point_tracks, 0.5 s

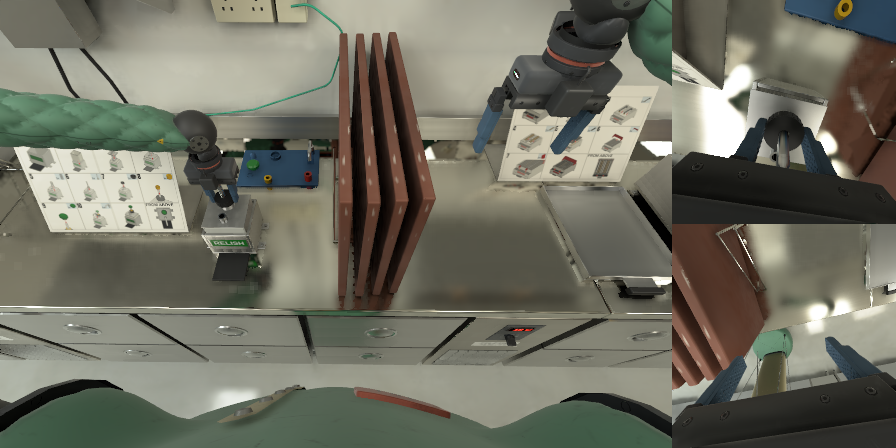R 279 -122 459, 0 58 81, 100 2 -1, 110. L -296 -71 800, 0 58 82, 100 0 1, 48. Base. Camera 1650, 0 -58 -82
0: (568.3, 63.0, 0.362)
1: (475.7, 142.1, 0.460)
2: (561.7, 143.4, 0.459)
10: (207.9, 162.7, 0.703)
11: (236.1, 196.2, 0.801)
12: (210.5, 196.2, 0.800)
base: (0.000, 0.000, 0.000)

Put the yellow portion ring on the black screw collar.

0: (568.9, 63.2, 0.361)
1: (476.0, 142.2, 0.460)
2: (562.1, 143.6, 0.458)
10: (207.4, 161.1, 0.698)
11: (237.8, 195.1, 0.795)
12: (208.2, 195.0, 0.795)
